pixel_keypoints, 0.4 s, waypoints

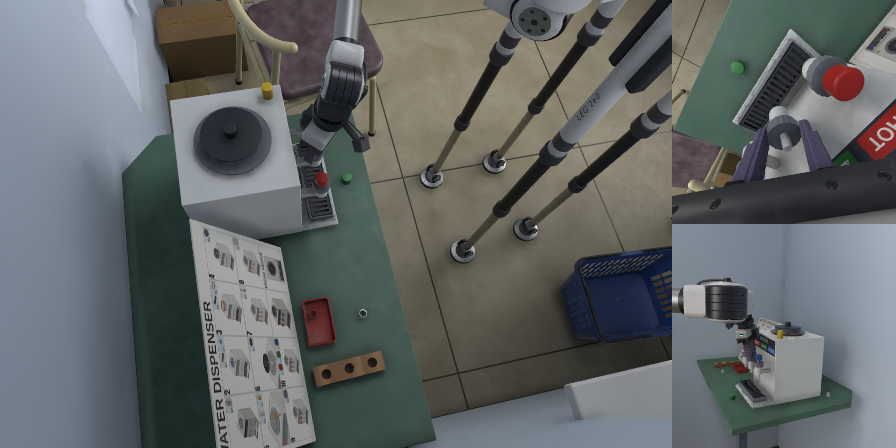R -44 -156 1069, -25 38 89, -47 76 -45, 37. Base. Camera 1121, 5 -35 -94

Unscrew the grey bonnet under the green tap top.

R491343500474375494482404506 B500500500
